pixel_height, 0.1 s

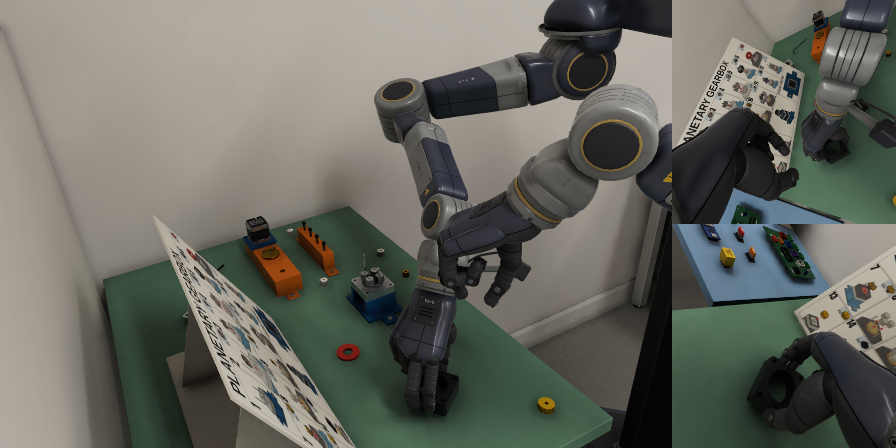R 88 575 564, 0 100 0, -49 0 -87, 55, tips 15 11 125, 23 81 125, 6 81 125, -10 41 57, -22 41 52. L 128 372 503, 0 100 0, 87 0 -49, 8, tips 15 -30 124, 15 -64 125, 6 -43 74, -10 -40 65, -22 -39 60. Base. Camera 607, -4 47 88, 100 9 0

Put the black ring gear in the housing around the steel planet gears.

R428361066500487500485t501519498i499490499m500491498r499501499l500500499 L476290235500500500501t500500500i500501500m500500500l500500500 B500500500
